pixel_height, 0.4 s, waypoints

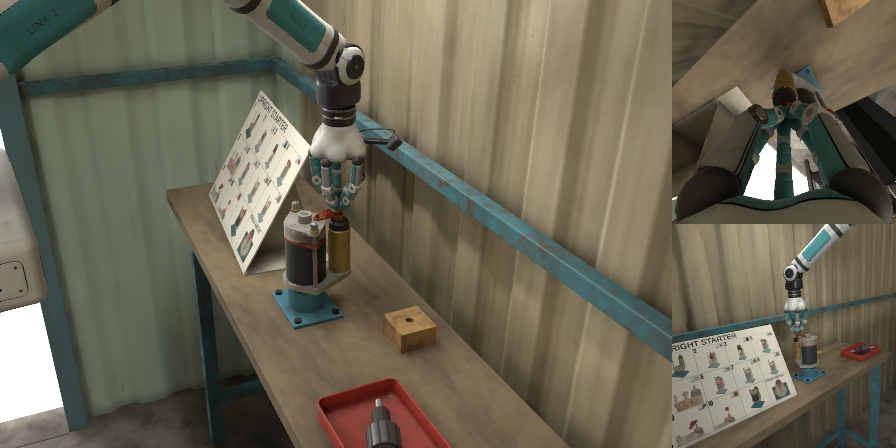R 5 544 1167, 0 100 0, -90 0 -43, 3, tips 0 -8 147, 11 -2 147, 6 8 147, -6 8 149, -10 -3 150. Camera 757, 0 45 89, 100 0 0

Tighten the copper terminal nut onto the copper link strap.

R338203205499596500497t500508496i488503494m492491494r508490492l511504490
